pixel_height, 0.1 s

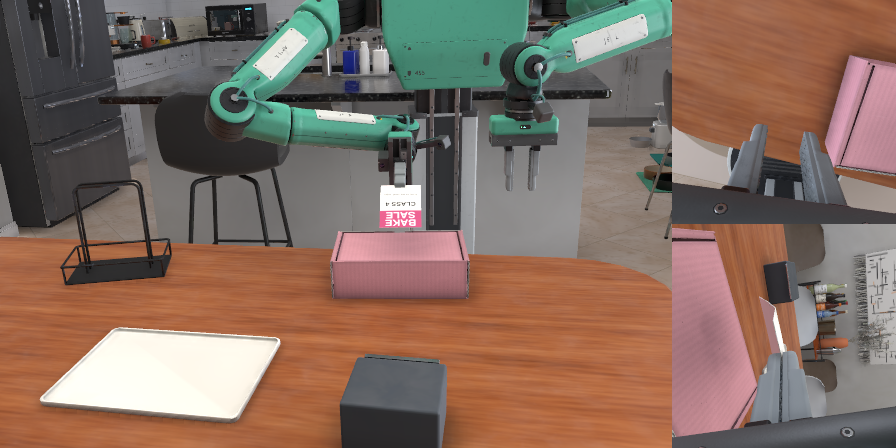R 107 362 1233, -10 26 -96, -3 -97 -25, 0. L 315 343 1144, 0 100 -1, -99 0 10, 28. Base. Camera 542, -2 33 94, 100 5 0

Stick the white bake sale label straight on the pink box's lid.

R399198151500500500502 L488188191500500500500 B500500500
